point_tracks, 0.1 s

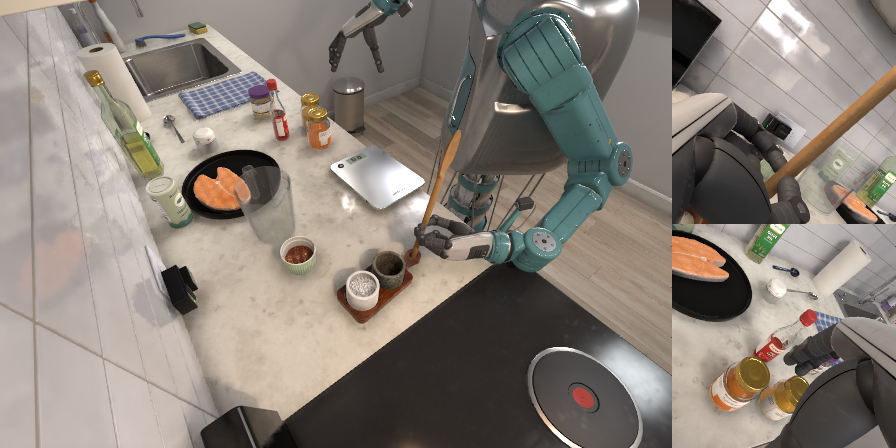R 53 -393 782, 5 65 76, -98 -11 16, 96, tips 15 -12 123, 21 106 124, 4 106 125. L 165 -1 626, -73 -45 51, 68 -45 58, 0, tips 19 -37 105, 19 -57 107, 6 -45 63. Camera 579, -5 -65 -76
0: (356.3, 10.0, 0.691)
1: (379.3, 66.7, 0.773)
2: (333.4, 65.2, 0.792)
3: (0.015, -0.012, 0.123)
4: (0.021, 0.106, 0.124)
5: (0.004, 0.106, 0.125)
10: (475.1, 252.0, 0.564)
11: (419.9, 220.2, 0.631)
12: (414.7, 224.7, 0.620)
13: (0.019, -0.037, 0.105)
14: (0.019, -0.057, 0.107)
15: (0.006, -0.045, 0.063)

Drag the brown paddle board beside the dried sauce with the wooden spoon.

0: (356.3, 10.1, 0.692)
1: (379.3, 66.8, 0.774)
2: (333.4, 65.2, 0.792)
10: (481.1, 242.7, 0.578)
11: (426.8, 212.2, 0.646)
12: (421.7, 216.5, 0.634)
13: (0.021, -0.053, 0.096)
14: (0.023, -0.039, 0.094)
15: (0.006, -0.044, 0.063)
